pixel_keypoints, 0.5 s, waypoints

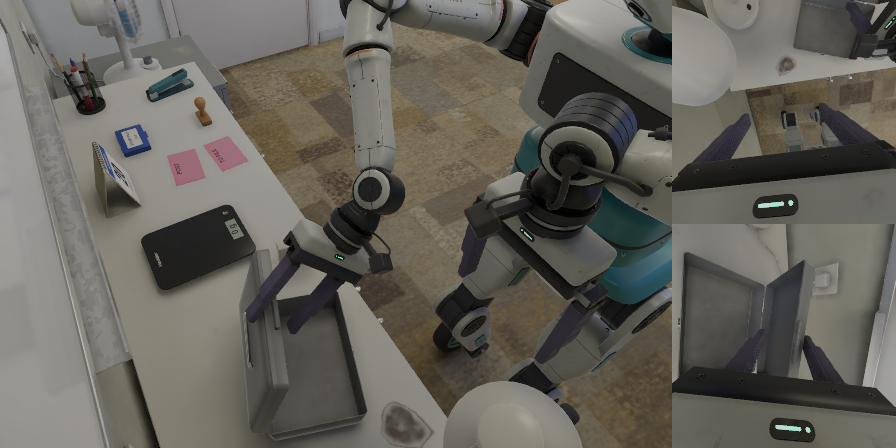R -96 147 759, -61 75 27, -71 -35 -61, 71. L 208 101 595, 0 66 75, -50 -65 57, 128. Camera 856, 0 -66 -75

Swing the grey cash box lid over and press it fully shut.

R540593545511661566471646573 L697530500628558500712693500
